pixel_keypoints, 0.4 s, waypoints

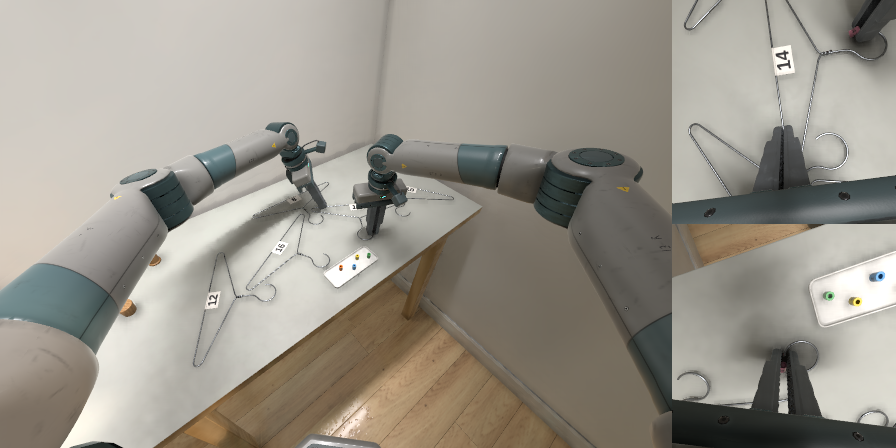R 108 16 796, -2 66 75, -98 15 -16, 9. L -45 -65 878, 37 62 69, 13 70 -70, 1. Base. Camera 589, 0 -71 -71

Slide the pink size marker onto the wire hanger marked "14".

R541463501541505502529509500 L469428500486470504485467496 B500501500
